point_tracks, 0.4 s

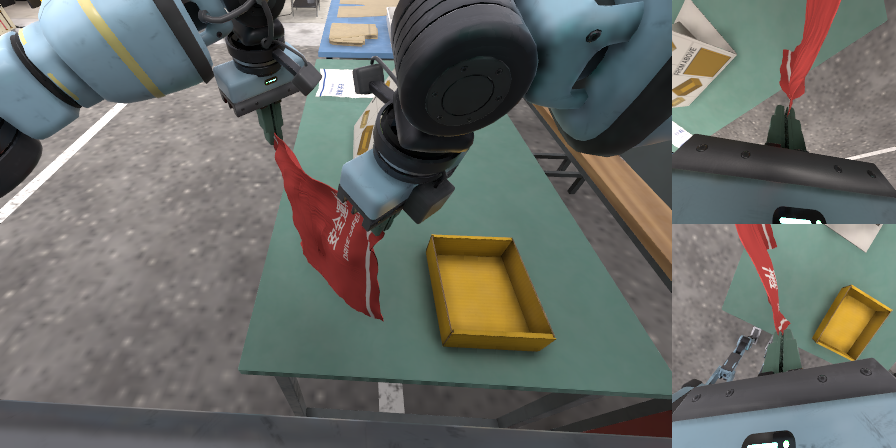R 52 -2 361, -8 47 88, 80 -50 34, 2. L -101 -145 490, -3 52 85, -80 50 -34, 2. Base. Camera 1396, 0 -67 -75
0: (408.8, 153.4, 0.255)
1: (372.1, 225.5, 0.357)
2: (385.8, 216.4, 0.364)
10: (258.6, 60.6, 0.387)
11: (266.5, 135.9, 0.486)
12: (278.2, 130.5, 0.493)
base: (0.000, 0.000, 0.000)

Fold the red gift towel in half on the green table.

0: (363.7, 162.0, 0.248)
1: (344.6, 236.6, 0.349)
2: (359.9, 230.2, 0.354)
10: (260.0, 67.5, 0.393)
11: (268.3, 137.6, 0.496)
12: (279.8, 133.9, 0.500)
